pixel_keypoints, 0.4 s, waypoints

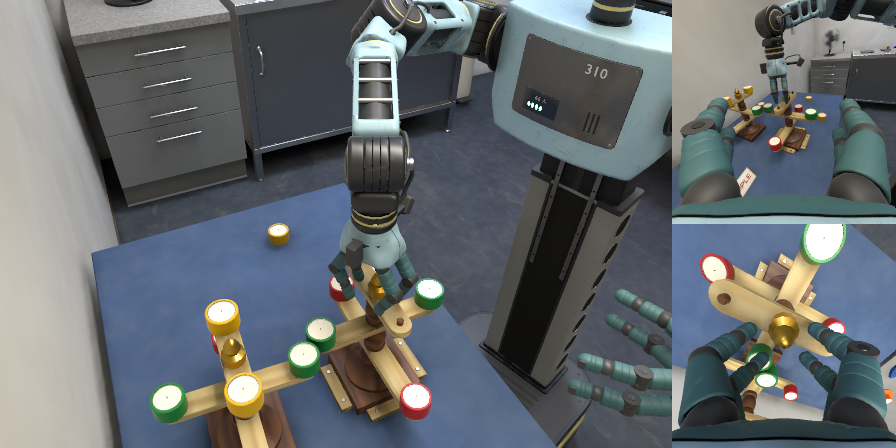R 52 98 778, 2 77 64, 79 37 -48, 52, tips 19 -36 131, 19 33 131, -19 25 130, -19 -26 130. L 294 128 583, -78 -35 53, 63 -40 67, 112, tips 19 66 131, 19 -66 131, -19 -66 131, -19 66 131. Base. Camera 808, -1 -76 -65

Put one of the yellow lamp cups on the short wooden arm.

R549440501524532492570542521t500502500i500501500m500507501r500493501 L878758500783628500748726500
